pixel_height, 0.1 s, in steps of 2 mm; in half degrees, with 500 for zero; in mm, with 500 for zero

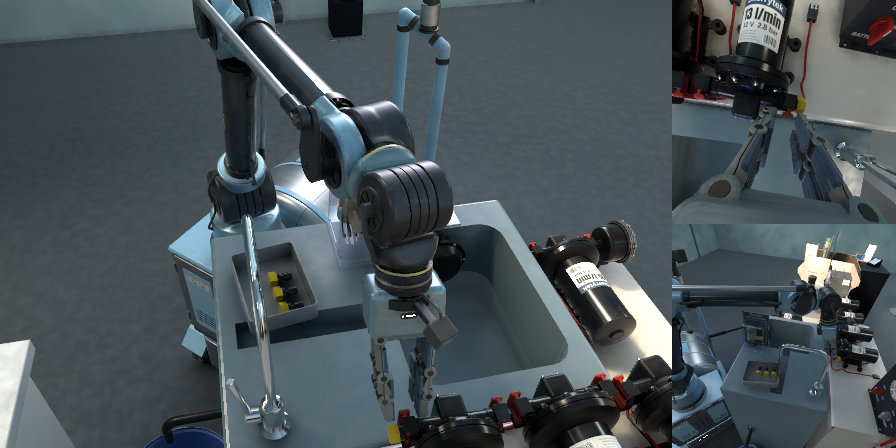R 83 630 380, 4 95 -31, -99 0 -14, 28. Camera 1699, 0 68 74, 100 0 0

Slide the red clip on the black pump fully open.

R401392535500500500472
